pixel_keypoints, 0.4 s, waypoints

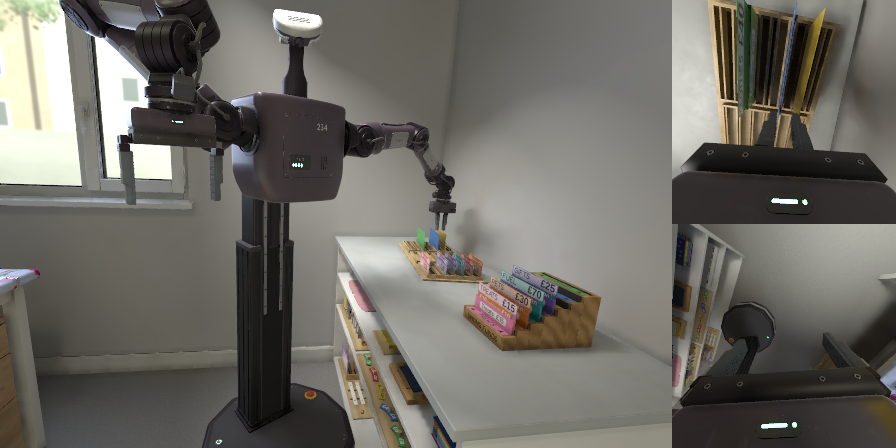R -246 -45 508, -5 98 19, -76 9 -64, 110. L 485 17 1533, -5 98 19, 100 4 6, 20. Base. Camera 1198, 4 -98 -19

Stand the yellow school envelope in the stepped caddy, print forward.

R337334502382452502292456502 L605466501607504501598504501 B440543462
